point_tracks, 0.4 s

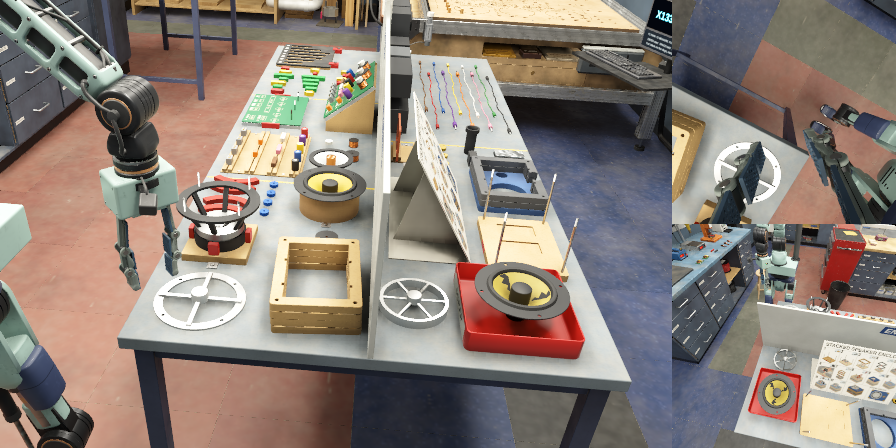R -298 73 1003, -4 84 53, -77 31 -55, 53. Base. Camera 831, 4 -85 -53
0: (141.7, 204.1, 0.939)
1: (171.9, 260.0, 1.024)
2: (129.5, 275.9, 0.983)
base: (0.000, 0.000, 0.000)

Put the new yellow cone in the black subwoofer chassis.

0: (141.6, 204.2, 0.939)
1: (171.8, 260.1, 1.023)
2: (129.5, 276.0, 0.983)
base: (0.002, 0.071, 0.000)
